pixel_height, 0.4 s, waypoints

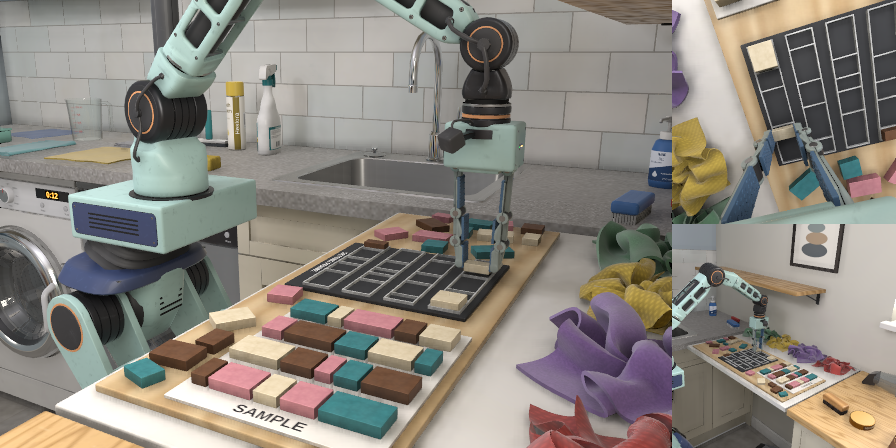R 199 276 857, 1 100 0, -88 1 47, 35. Base. Camera 325, 0 26 96, 100 0 0

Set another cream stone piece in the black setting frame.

R478257042500501500495 B500500500
